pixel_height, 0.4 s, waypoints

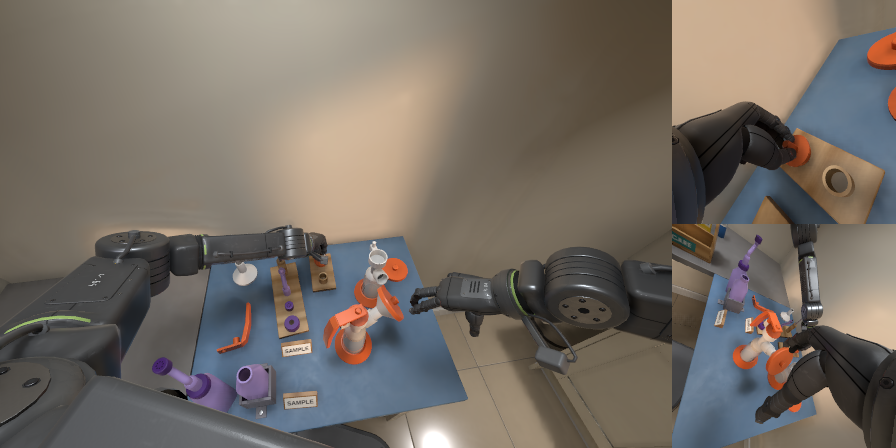R 183 448 173, -2 100 0, -90 -1 44, 81, tips 12 -11 103, 20 89 104, 6 89 105, -8 33 55, -18 33 50. L -49 676 454, 8 100 -3, -32 0 -95, 4, tips 13 -31 104, 20 -49 105, 5 -47 105, -8 -35 47, -18 -35 43. Base. Camera 726, 0 76 65, 100 0 0

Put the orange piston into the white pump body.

R442318278t500500500i500500500m500500500r500500499l500500499 L328241149498512498496t501490496i499506498m500505498r500499500l500500500 B500500500
